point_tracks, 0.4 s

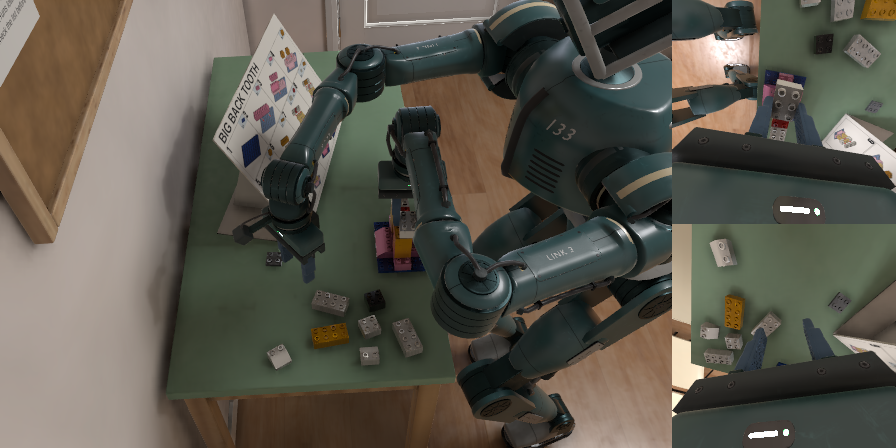R -68 73 1086, 4 65 76, -64 -56 52, 51. L 129 -11 1098, 3 66 75, -100 1 3, 30. Base. Camera 1694, -3 -65 -76
0: (290.6, 219.5, 0.996)
1: (309.3, 276.4, 1.068)
2: (284.5, 252.3, 1.105)
10: (411.4, 168.1, 1.007)
11: (393.0, 216.7, 1.099)
12: (421.3, 216.5, 1.097)
base: (0.000, 0.000, 0.000)

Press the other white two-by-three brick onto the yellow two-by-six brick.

0: (290.6, 219.6, 0.996)
1: (309.3, 276.5, 1.068)
2: (284.5, 252.4, 1.105)
10: (408.4, 177.3, 1.034)
11: (393.8, 224.4, 1.125)
12: (415.4, 223.5, 1.125)
